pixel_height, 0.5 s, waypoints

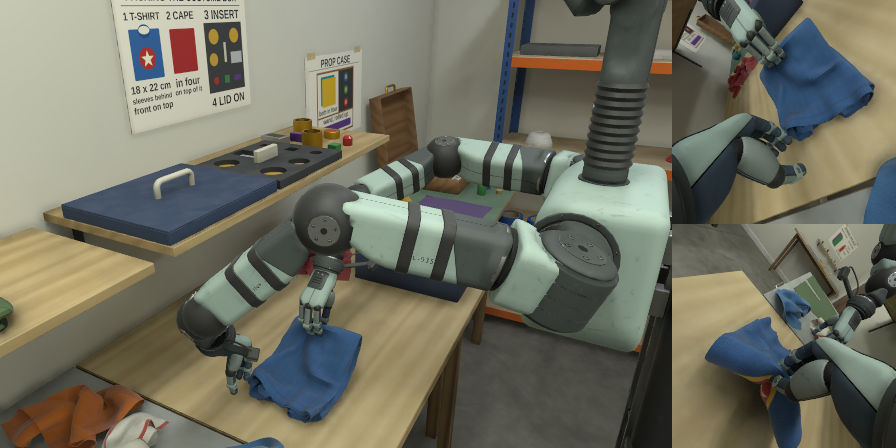R -33 601 886, 1 100 0, -50 0 -86, 1, tips 14 35 103, 17 49 105, 4 49 104, -10 44 102. L -176 617 746, -2 100 -8, -23 -9 -97, 30, tips 13 -18 104, 17 -61 106, 4 -61 105, -11 -61 103. Base. Camera 693, 0 39 92, 100 0 0

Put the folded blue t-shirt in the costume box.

R350260241500522499499t501515494i500489496m500496498r500499500 L238380076500500500500t500500500i500500500 B500500500
